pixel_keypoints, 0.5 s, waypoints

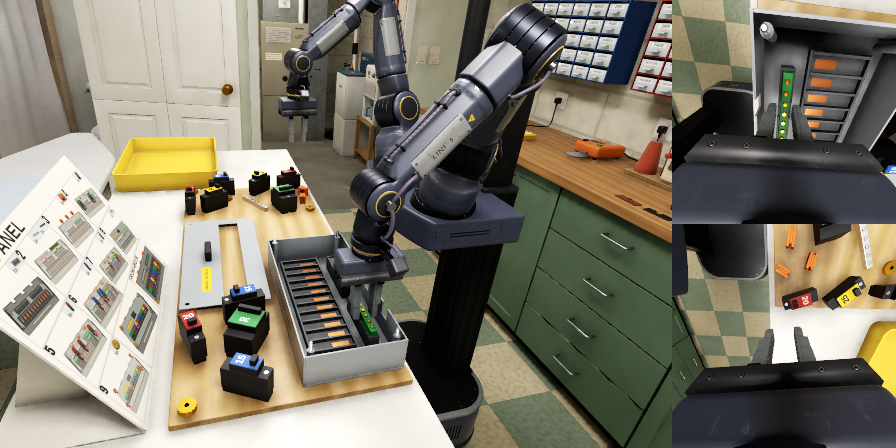R -120 -268 1308, -5 89 46, -92 13 -36, 28. L 50 153 748, -6 89 45, -96 8 -28, 22. Base. Camera 532, 6 -89 -45

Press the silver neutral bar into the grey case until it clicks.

R433339426441399433427402424 L534533494517623494539618494 B500500500
